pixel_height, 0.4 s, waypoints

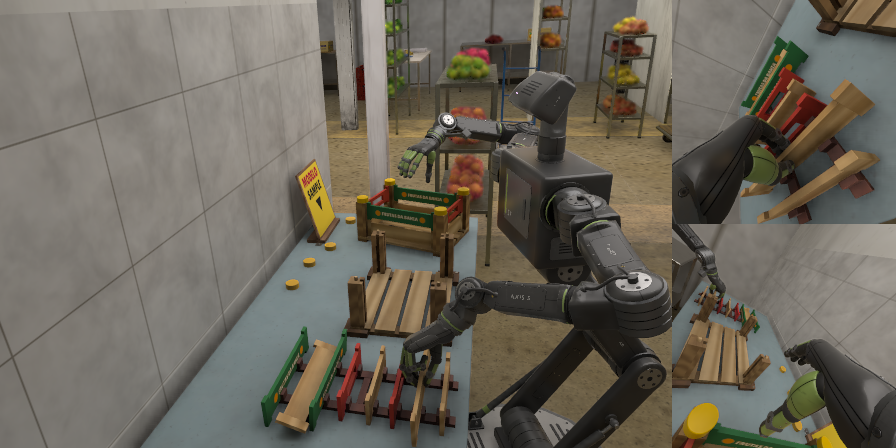R 234 527 1614, -28 91 -30, -63 -41 -66, 96, tips 15 -12 123, 21 106 124, 4 106 125, -13 107 122, -28 104 102. L 131 747 892, -8 95 -31, 97 0 -26, 4, tips 15 -38 124, 24 -57 126, 7 -57 125, -10 -41 64, -21 -39 58. Base. Camera 804, -3 39 92, 100 7 0

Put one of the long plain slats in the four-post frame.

R418176277500500500500 L421344146500501500496t502484494i498510497m499508496r500500495l500500497 B500500500
